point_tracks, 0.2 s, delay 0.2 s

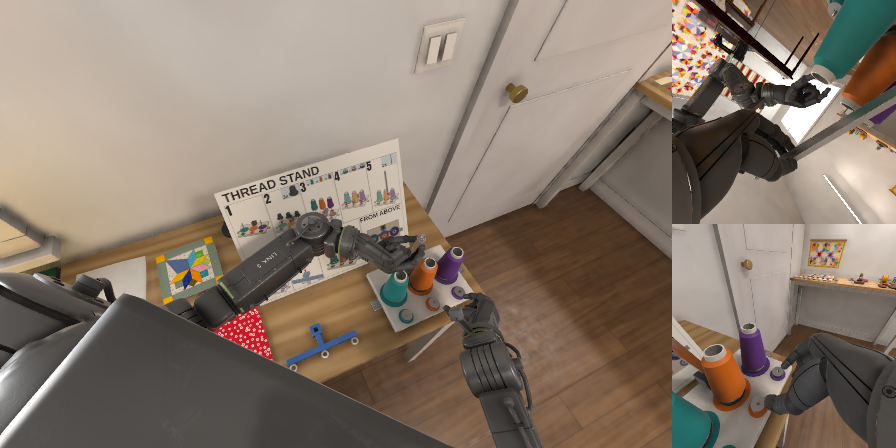R 259 167 653, -29 0 96, 88 -40 27, 26, tips 13 13 104, 13 65 105, 5 36 62, -8 34 56, -18 33 50. L 155 40 596, 92 -38 6, -37 -84 40, 7, tips 12 -29 104, 20 -48 106, 6 -49 105, -9 -36 47, -18 -35 43. Base. Head 23 56. Camera 740, 0 -56 -83
0: (503.1, 318.7, 0.539)
1: (448.7, 306.9, 0.647)
2: (465.3, 296.7, 0.660)
3: (0.013, 0.013, 0.104)
4: (0.013, 0.065, 0.105)
5: (0.005, 0.036, 0.062)
6: (-0.008, 0.034, 0.056)
7: (-0.018, 0.033, 0.050)
10: (358.2, 267.9, 0.589)
11: (411.9, 237.9, 0.601)
12: (418.6, 250.0, 0.590)
13: (0.012, -0.029, 0.104)
14: (0.020, -0.048, 0.106)
15: (0.006, -0.049, 0.105)
16: (-0.009, -0.036, 0.047)
17: (-0.018, -0.035, 0.043)
base: (0.000, 0.000, 0.000)
head: (0.400, 0.976)

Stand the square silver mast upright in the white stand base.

0: (503.1, 318.5, 0.539)
1: (448.8, 306.7, 0.648)
2: (465.2, 296.7, 0.660)
3: (0.012, 0.013, 0.104)
5: (0.005, 0.036, 0.063)
10: (368.0, 242.8, 0.591)
11: (420.0, 220.4, 0.621)
12: (425.2, 228.0, 0.610)
13: (0.014, -0.044, 0.099)
14: (0.018, -0.041, 0.103)
15: (0.005, -0.041, 0.101)
16: (-0.009, -0.036, 0.046)
